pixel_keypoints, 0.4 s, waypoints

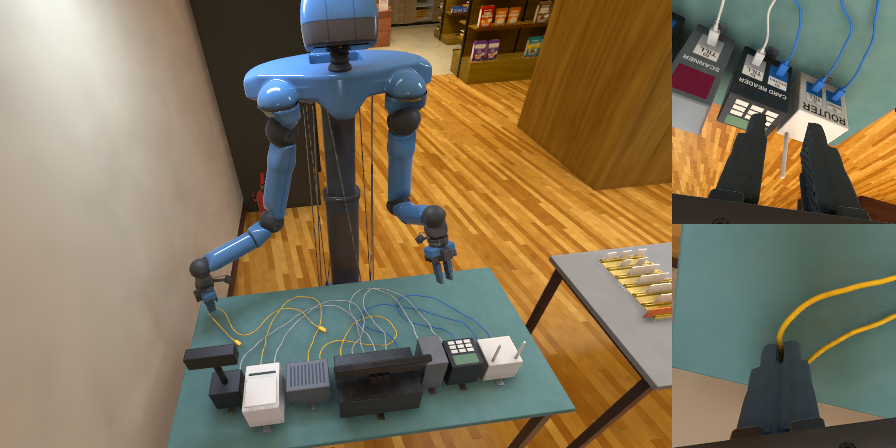R -507 342 1406, -3 80 60, 58 50 -64, 3. L 373 185 1186, 23 95 23, 91 -29 28, 28. Base. Camera 1195, -5 -76 -64

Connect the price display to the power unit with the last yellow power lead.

R371593522377623517378624523 L601530500 B500500500
